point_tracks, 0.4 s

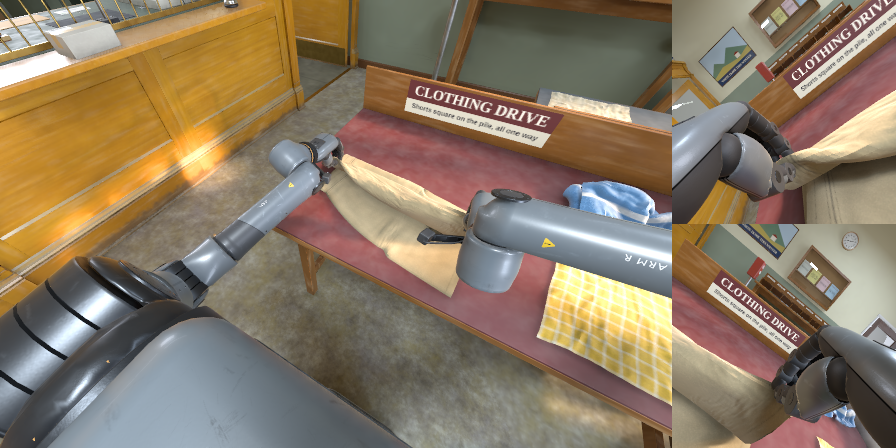R 290 -9 563, 25 21 95, 44 -89 8, 0, tips 18 47 120, 24 54 124, 6 58 124, -13 51 121. L -3 -189 791, 23 22 95, -45 89 -10, 0, tips 18 -44 121, 25 -61 125, 6 -60 125, -13 -54 121. Base. Head 31 51. Camera 584, 0 -63 -78
0: (487.8, 203.1, 0.450)
1: (469.0, 223.2, 0.563)
2: (472.7, 214.8, 0.564)
3: (0.018, 0.047, 0.120)
4: (0.024, 0.054, 0.124)
5: (0.006, 0.058, 0.124)
6: (-0.013, 0.051, 0.121)
10: (323.0, 138.8, 0.678)
11: (332.5, 162.8, 0.790)
12: (335.5, 156.9, 0.792)
13: (0.018, -0.044, 0.121)
14: (0.025, -0.061, 0.125)
15: (0.006, -0.060, 0.125)
16: (-0.013, -0.054, 0.121)
base: (0.000, 0.000, 0.000)
head: (0.533, 0.892)

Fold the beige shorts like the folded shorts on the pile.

0: (460.9, 249.9, 0.481)
1: (451.2, 253.6, 0.595)
2: (455.0, 245.5, 0.594)
3: (0.021, 0.068, 0.109)
4: (0.023, 0.039, 0.117)
5: (0.006, 0.049, 0.120)
10: (315.7, 157.4, 0.689)
11: (329.0, 173.6, 0.803)
12: (331.7, 167.5, 0.802)
13: (0.021, -0.066, 0.110)
14: (0.023, -0.041, 0.117)
15: (0.006, -0.050, 0.120)
16: (-0.013, -0.053, 0.121)
